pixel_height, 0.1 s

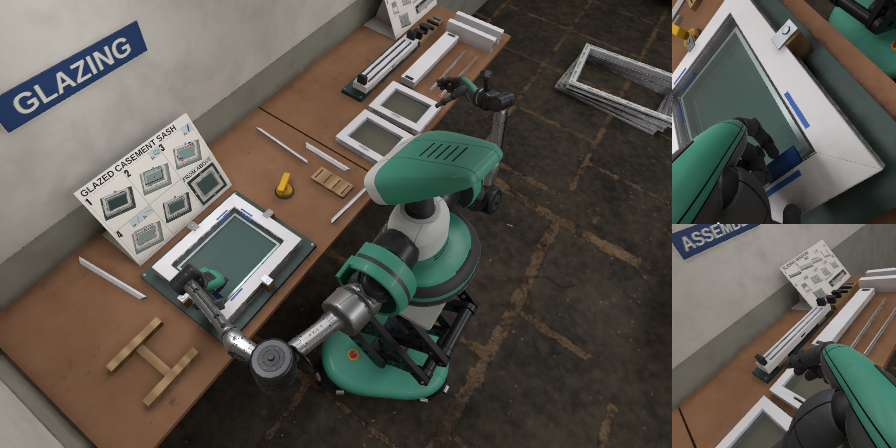R 402 960 1163, -84 52 15, 18 0 98, 96, tips 15 -12 123, 21 106 124, 4 106 125, -13 107 122, -28 104 102. L -312 1204 503, -29 94 -18, -52 -31 -80, 33, tips 16 -15 108, 15 -82 110, 7 -44 74, -10 -40 66, -22 -39 59. Base. Camera 1263, 4 84 54, 100 -5 0

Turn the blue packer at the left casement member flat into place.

R438092303500500500500 L208298063500500500498t499500500i500503500m500500500r500500500l500500500 B500500500
